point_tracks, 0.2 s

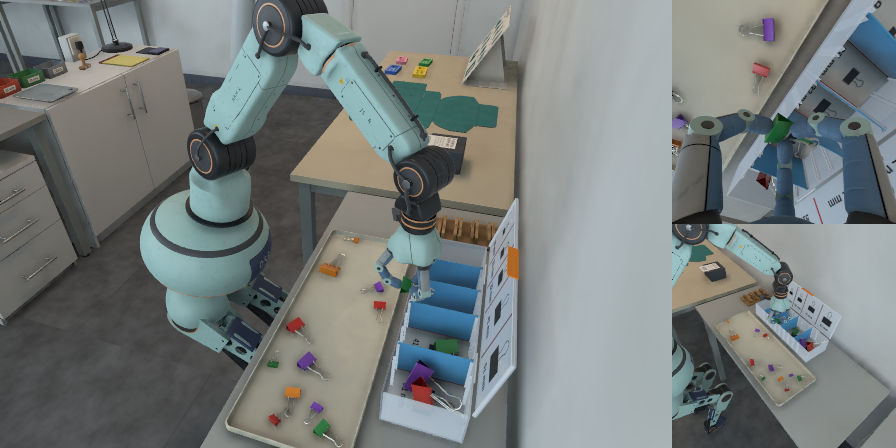R 140 123 883, 0 81 59, 96 15 -21, 20, tips 0 -22 133, 14 9 131, -13 9 131. Base. Camera 714, 0 -81 -59
0: (415.0, 237.9, 0.812)
1: (398.2, 285.8, 0.887)
2: (419.3, 289.7, 0.878)
3: (0.000, -0.022, 0.133)
4: (0.014, 0.009, 0.131)
5: (-0.013, 0.009, 0.131)
base: (0.000, 0.000, 0.000)

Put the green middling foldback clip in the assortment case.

0: (437.2, 236.7, 0.825)
1: (423.4, 284.7, 0.898)
2: (436.5, 287.3, 0.892)
3: (0.000, -0.016, 0.129)
4: (0.010, 0.006, 0.128)
5: (-0.009, 0.005, 0.128)
